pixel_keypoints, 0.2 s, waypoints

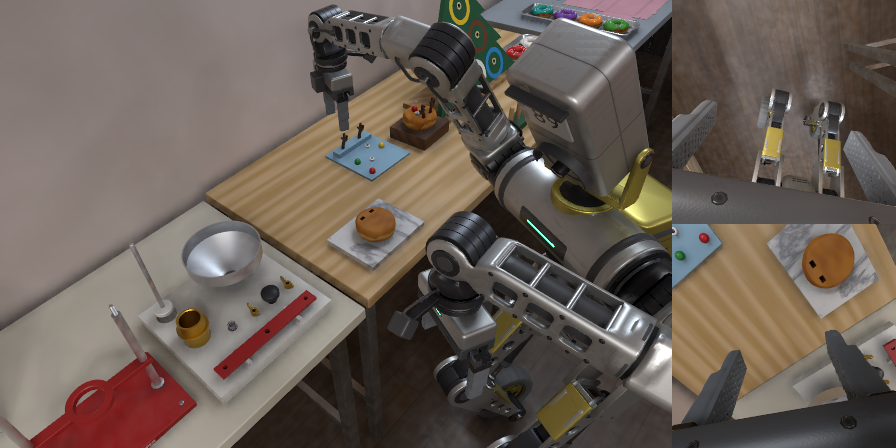R 2 -239 1164, 9 73 67, 38 60 -71, 69. L 157 177 717, 9 73 67, -35 -61 71, 110. Base. Camera 909, -9 -73 -67

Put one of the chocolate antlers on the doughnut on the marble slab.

R504233606501296589515310610 B500500500
